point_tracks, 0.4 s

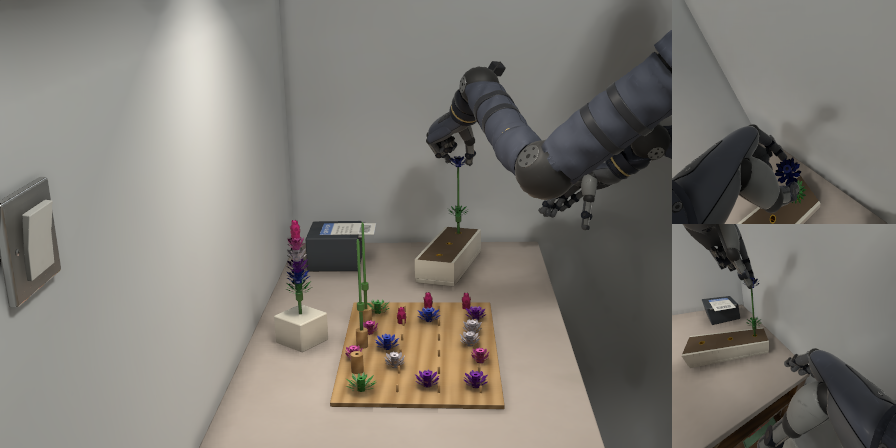R 466 -15 1786, -41 91 5, -49 -27 83, 96, tips 15 -12 123, 21 106 124, 4 106 125, -13 107 122, -28 104 102. L 253 -137 1828, 30 75 59, 79 15 -60, 21, tips 15 -22 124, 15 -71 125, 6 -44 63, -10 -42 56, -22 -42 51. Camera 652, -5 -95 -30
0: (589.0, 161.7, 1.779)
1: (584.6, 223.2, 1.738)
2: (544.3, 208.3, 1.834)
3: (0.015, -0.012, 0.123)
4: (0.021, 0.106, 0.124)
5: (0.004, 0.106, 0.125)
6: (-0.013, 0.107, 0.122)
7: (-0.028, 0.104, 0.102)
10: (443.4, 109.7, 1.757)
11: (465.2, 158.4, 1.815)
12: (448.2, 156.4, 1.840)
13: (0.015, -0.022, 0.124)
14: (0.015, -0.071, 0.125)
15: (0.006, -0.044, 0.063)
16: (-0.010, -0.042, 0.056)
17: (-0.022, -0.042, 0.051)

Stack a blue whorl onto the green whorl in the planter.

0: (589.1, 161.6, 1.779)
1: (584.6, 223.2, 1.738)
2: (544.5, 208.2, 1.834)
10: (443.2, 123.0, 1.765)
11: (461.6, 170.7, 1.828)
12: (451.1, 169.3, 1.843)
13: (0.016, -0.034, 0.122)
14: (0.016, -0.061, 0.123)
15: (0.007, -0.045, 0.063)
16: (-0.011, -0.042, 0.056)
17: (-0.021, -0.041, 0.051)
